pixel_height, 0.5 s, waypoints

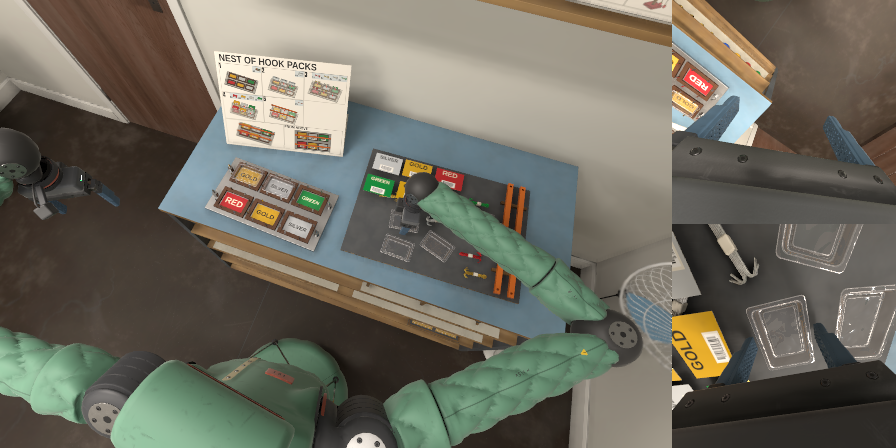R 238 967 407, 0 100 0, -22 0 -98, 74. L -570 709 332, 0 100 0, -98 0 -17, 110. Base. Camera 1000, 2 93 37, 100 -2 0

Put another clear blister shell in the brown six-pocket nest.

R404219036500500500488 L087203291 B500500500
